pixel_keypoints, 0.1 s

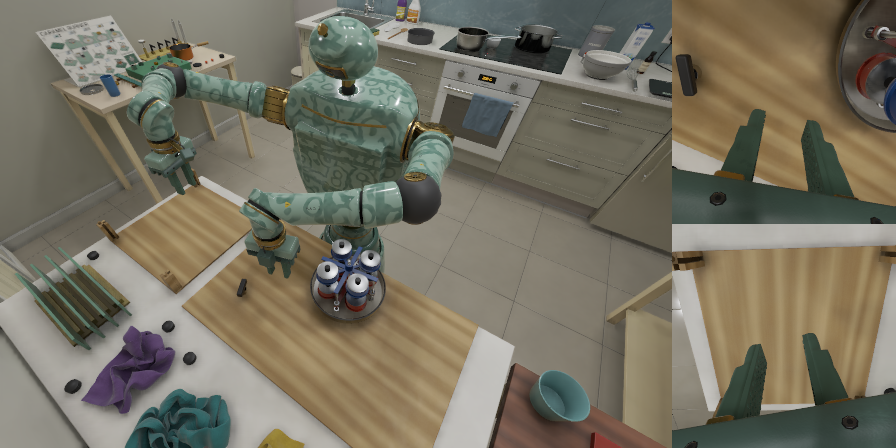R -410 -105 820, 0 67 74, -39 68 -62, 32. L -140 115 742, 0 68 73, 96 20 -19, 32. Base. Camera 773, 0 -68 -74

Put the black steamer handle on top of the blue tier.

R332385500356433500343450500 L418527532436574530417569526
